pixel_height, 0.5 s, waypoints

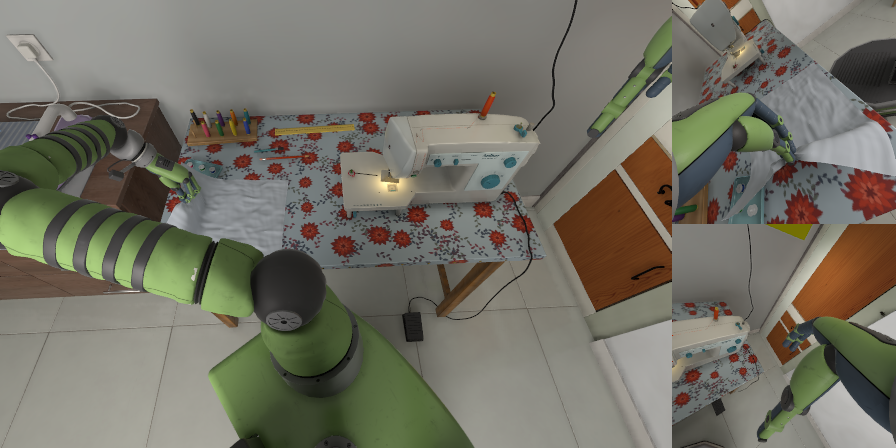R 368 261 339, 0 100 0, 79 0 62, 118, tips 15 -28 141, 23 110 144, 6 110 144. L -445 745 551, -10 100 0, -100 -10 -1, 0, tips 15 -34 146, 23 -44 143, 6 -45 144. Camera 859, 0 85 53, 100 0 0

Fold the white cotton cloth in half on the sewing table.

R624104598 L217194128500500502500t501490499i499504498m500503499
